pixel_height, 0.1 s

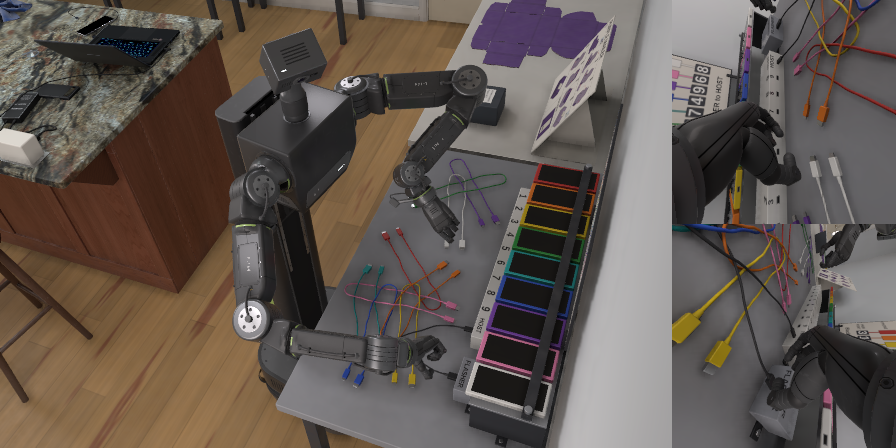R 83 1315 812, 52 82 -22, 39 0 92, 16, tips 14 19 91, 14 59 92, 5 36 62, -8 34 55, -18 33 50. L 157 1294 1199, 45 88 13, -29 0 96, 15, tips 14 -20 90, 14 -59 91, 5 -37 62, -8 -34 55, -18 -33 50. Base. Camera 1370, -8 71 70, 99 11 0

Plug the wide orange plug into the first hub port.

R430365065501500502499t500501500i500500500m500500499r500500500l501500500 L446244060503483494501t500501500i500500500m500500500r500500500l500500500
